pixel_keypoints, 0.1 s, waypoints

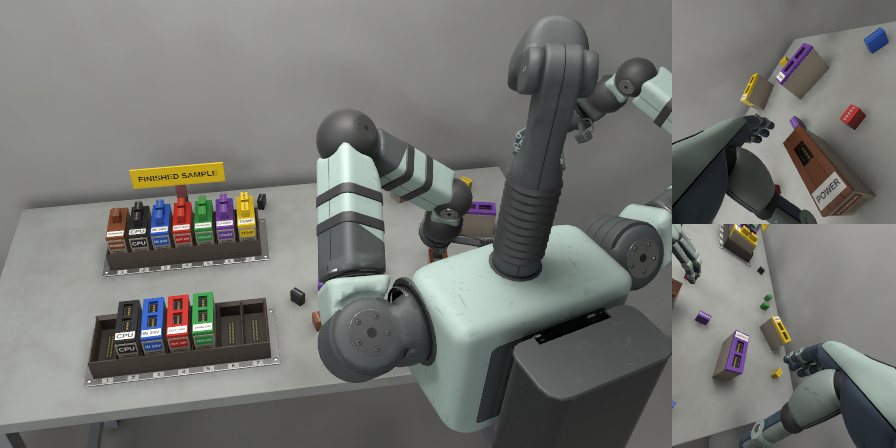R 423 -138 1408, 1 77 64, -80 -38 47, 81, tips 13 -10 103, 18 89 104, 3 90 105, -11 90 102. L 200 69 1358, 1 77 64, -1 64 -77, 81, tips 13 27 93, 17 -106 93, 3 -106 95, -11 -107 92. Base. Camera 1873, 0 -77 -64

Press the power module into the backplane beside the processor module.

R712324500723412500677388500 L610481501607576501602525501t500501498i500500500m500500499r500500499 B500499500
